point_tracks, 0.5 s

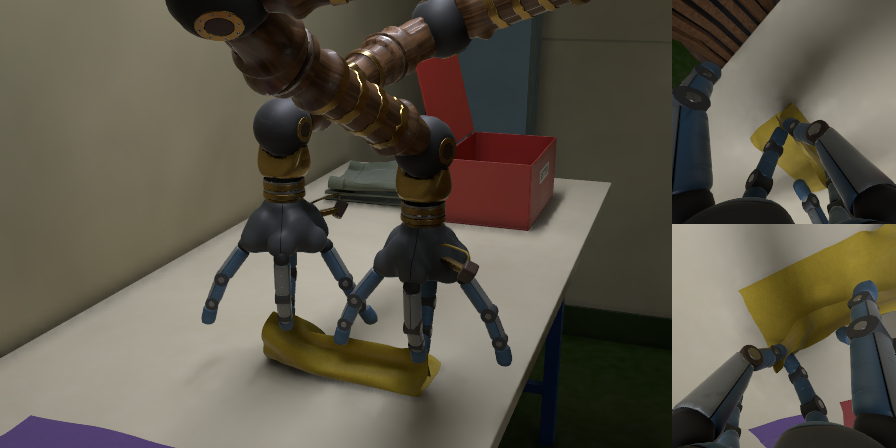R -73 136 1317, 0 96 28, -4 28 -96, 0, tips 0 -8 180, 123 0 175, 0 9 179, -116 0 177. L 118 169 1244, 1 96 29, -32 28 -91, 0, tips 0 12 182, 115 0 177, 0 -6 181, -116 0 177. Base. Camera 589, -1 -96 -29
0: (284.2, 237.2, 1.283)
1: (286.5, 312.1, 1.326)
2: (285.3, 317.3, 1.307)
3: (0.000, -0.008, 0.180)
4: (0.123, 0.000, 0.175)
5: (0.000, 0.009, 0.179)
6: (-0.116, 0.000, 0.177)
10: (421.2, 263.2, 1.209)
11: (418.0, 347.2, 1.235)
12: (421.3, 341.5, 1.253)
13: (0.000, 0.012, 0.182)
14: (0.115, 0.000, 0.177)
15: (0.000, -0.006, 0.181)
16: (-0.116, 0.000, 0.177)
base: (0.000, 0.000, 0.000)

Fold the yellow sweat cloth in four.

0: (278.5, 247.8, 1.280)
1: (280.5, 323.5, 1.321)
2: (279.2, 328.6, 1.301)
3: (0.000, 0.015, 0.164)
4: (0.129, 0.000, 0.170)
5: (0.000, -0.023, 0.155)
10: (415.1, 265.8, 1.209)
11: (412.1, 350.6, 1.231)
12: (414.4, 345.0, 1.250)
13: (0.000, -0.015, 0.164)
14: (0.116, 0.000, 0.177)
15: (0.000, 0.029, 0.157)
